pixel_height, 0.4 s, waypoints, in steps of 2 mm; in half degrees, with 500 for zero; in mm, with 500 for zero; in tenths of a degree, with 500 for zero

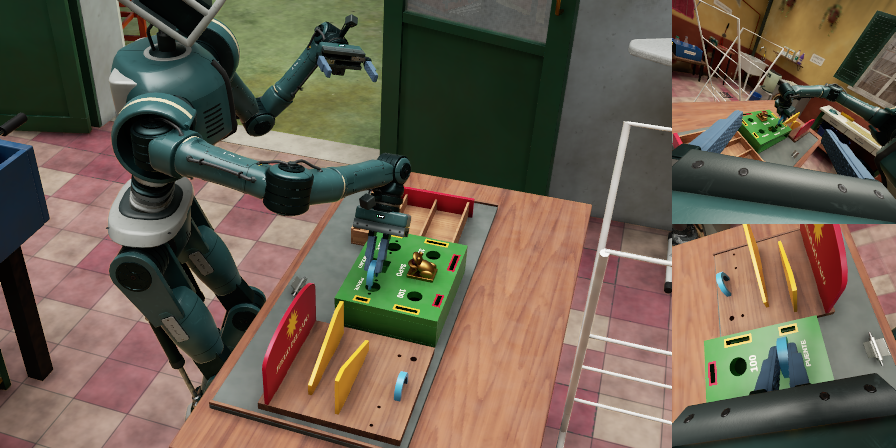R 75 1092 1423, -19 83 -52, -94 0 34, 12. L 34 874 1902, 27 7 -96, -93 -23 -28, 110. Base. Camera 2034, 0 57 82, 100 0 0

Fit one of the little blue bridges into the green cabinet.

R373267469501498499495 L350074579 B500500500
